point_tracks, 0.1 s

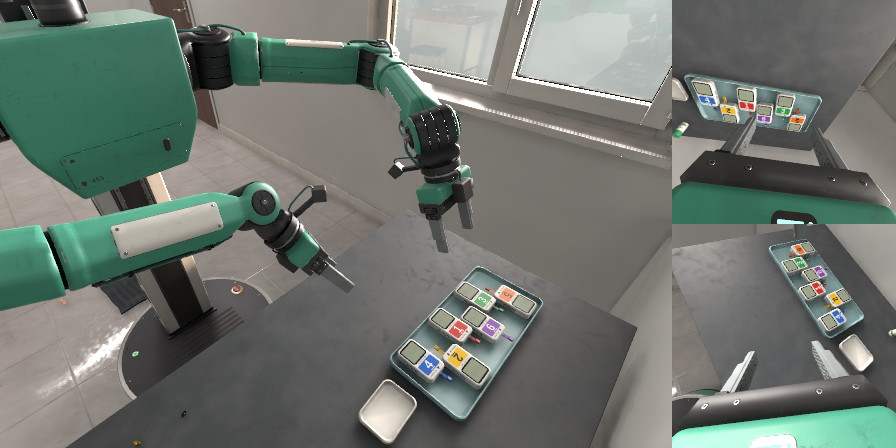R 2 94 645, 66 58 48, 36 32 -88, 80. L 232 20 666, 32 87 38, 70 -49 52, 80. Camera 589, -2 -78 -63
0: (290.1, 237.0, 0.587)
1: (327.0, 261.6, 0.689)
2: (346.2, 285.6, 0.601)
10: (441.7, 176.3, 0.620)
11: (467.3, 220.7, 0.692)
12: (440.4, 246.5, 0.640)

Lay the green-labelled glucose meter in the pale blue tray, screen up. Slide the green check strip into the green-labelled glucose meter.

done
